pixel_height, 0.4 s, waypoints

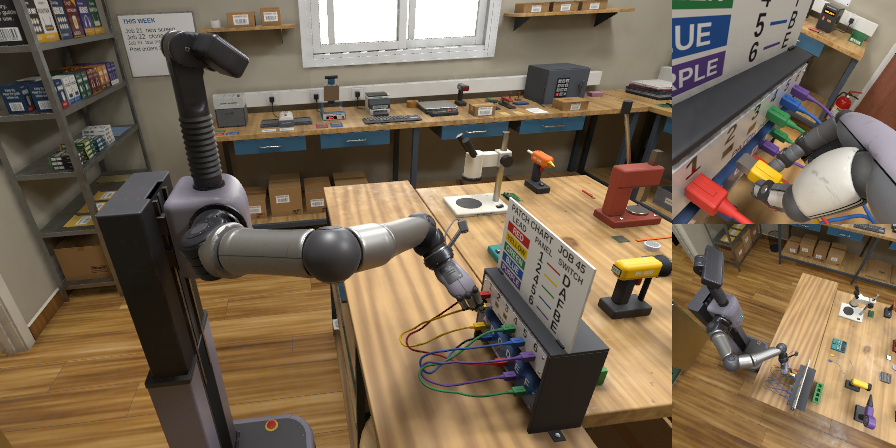R 274 570 676, 49 87 4, 17 -5 -98, 4, tips 15 28 104, 14 50 106, 6 38 52, -8 37 46. Base. Camera 737, -2 47 88, 100 4 0

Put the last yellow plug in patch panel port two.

R479304168495496504496t500509497i500492498r500500500 B500500500
